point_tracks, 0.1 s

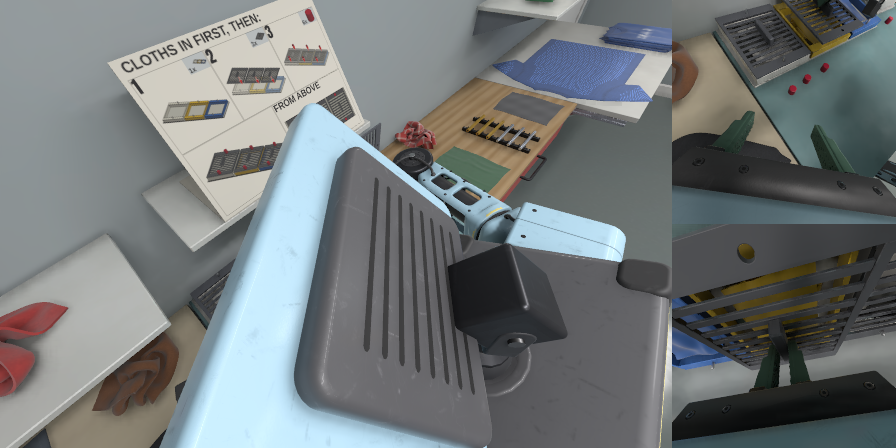R -152 59 922, -34 24 91, -69 60 -41, 13. L -208 344 612, 6 -2 100, 99 -8 -6, 79. Base. Camera 821, -9 -64 -76
0: (293.9, 233.8, 0.813)
1: (289.7, 238.7, 0.929)
2: (281.5, 245.4, 0.915)
10: (204.6, 433.5, 0.492)
11: (257.3, 389.9, 0.609)
12: (209.9, 392.3, 0.615)
base: (0.000, 0.000, 0.000)

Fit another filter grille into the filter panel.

0: (291.7, 234.4, 0.820)
1: (286.9, 239.7, 0.935)
2: (280.4, 245.0, 0.924)
10: (204.5, 433.5, 0.492)
11: (257.2, 389.9, 0.609)
12: (209.8, 392.2, 0.614)
